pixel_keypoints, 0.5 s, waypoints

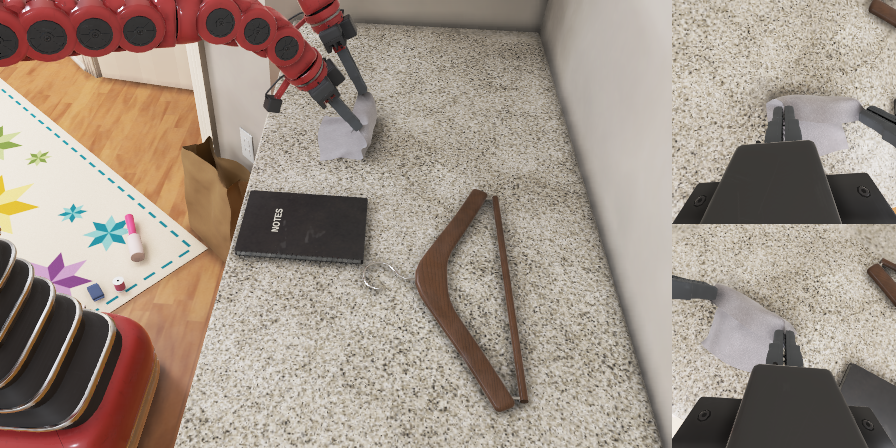R 34 -187 1147, 54 45 72, 33 67 -67, 2. L 49 -271 1232, 46 74 49, -4 57 -82, 1. Camera 757, 1 -71 -70

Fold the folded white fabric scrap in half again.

R481320524518362522523374519 L491237520522317517522309520
